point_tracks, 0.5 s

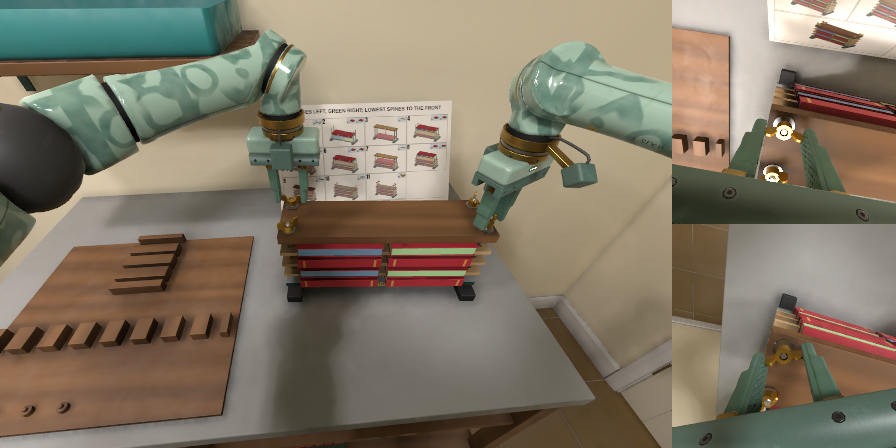R 261 -12 485, 0 74 67, -86 34 -38, 37. L -83 -54 530, 0 75 66, 100 1 0, 37. Base. Head 0 42. Camera 503, 0 -74 -67
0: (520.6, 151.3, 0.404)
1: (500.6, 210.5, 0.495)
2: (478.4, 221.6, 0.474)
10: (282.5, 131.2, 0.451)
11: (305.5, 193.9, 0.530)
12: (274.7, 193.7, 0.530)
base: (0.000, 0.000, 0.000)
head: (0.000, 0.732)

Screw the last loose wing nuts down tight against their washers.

0: (520.4, 151.5, 0.405)
1: (503.2, 209.2, 0.499)
2: (475.2, 223.2, 0.472)
10: (282.7, 131.3, 0.452)
11: (309.7, 193.9, 0.531)
12: (270.9, 193.7, 0.531)
